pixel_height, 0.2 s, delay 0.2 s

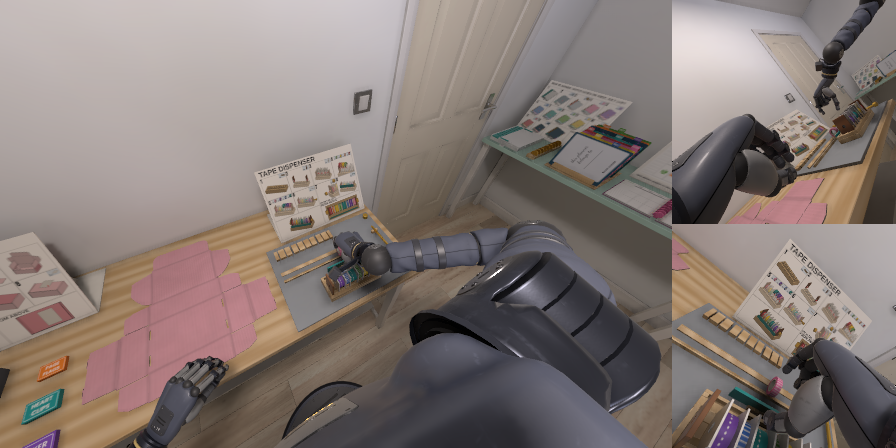R 16 622 414, -10 97 21, -46 -24 86, 36, tips 15 12 124, 15 81 126, 6 44 74, -10 40 66, -22 39 60. L -272 627 87, 35 62 70, -28 79 -55, 5, tips 15 -37 125, 21 -57 125, 4 -57 126, -13 -58 122, -28 -59 109. Base. Head -34 49. Camera 759, 0 75 66, 100 0 0

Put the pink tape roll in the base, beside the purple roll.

R340241094500500501499t500500500i500500500m500500500r500500500l500500500 L220371132500500500499t500500500i500500500m500501499r500499500l500500500 B500500500 E500500
